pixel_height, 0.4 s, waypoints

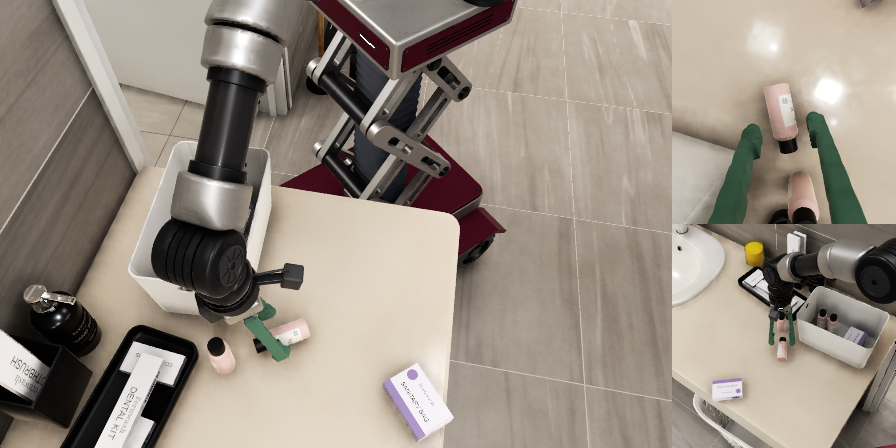R -90 745 305, 19 98 8, 37 0 -93, 50. Camera 794, 0 83 55, 100 0 0

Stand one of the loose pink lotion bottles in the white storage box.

R274337022501500500493
